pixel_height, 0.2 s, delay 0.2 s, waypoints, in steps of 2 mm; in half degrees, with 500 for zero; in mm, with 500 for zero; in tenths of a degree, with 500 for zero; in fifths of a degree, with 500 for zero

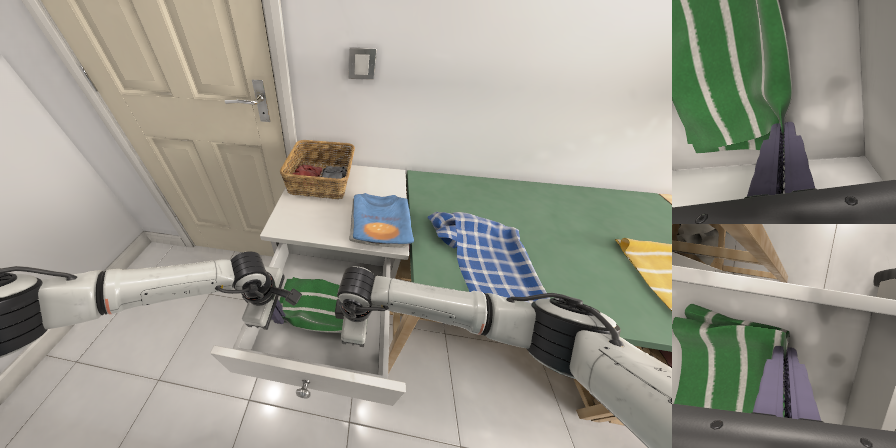R 52 653 255, 5 99 9, -16 10 -98, 3. L -154 654 292, 5 99 9, -17 10 -98, 3. Base. Head 0 45. Camera 1338, 0 71 71, 100 0 0

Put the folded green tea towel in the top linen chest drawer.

R353347331491501502497 L276333331491501502498 B500500500 E500495
